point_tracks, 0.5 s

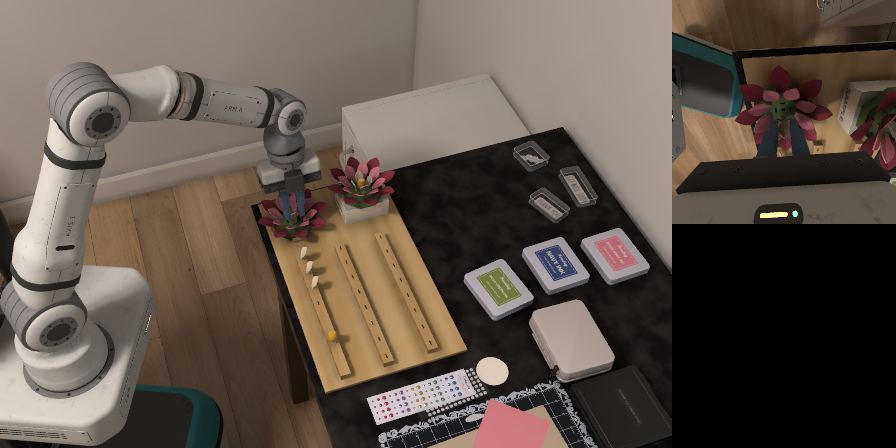R -81 -26 1594, 7 76 64, 94 -27 22, 16. Base. Camera 1258, -2 -65 -76
0: (286.4, 159.1, 1.517)
1: (284.0, 212.1, 1.590)
2: (301.8, 207.1, 1.598)
base: (0.000, 0.000, 0.000)

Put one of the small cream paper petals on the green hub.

0: (286.0, 160.9, 1.521)
1: (284.5, 213.7, 1.594)
2: (300.8, 209.2, 1.601)
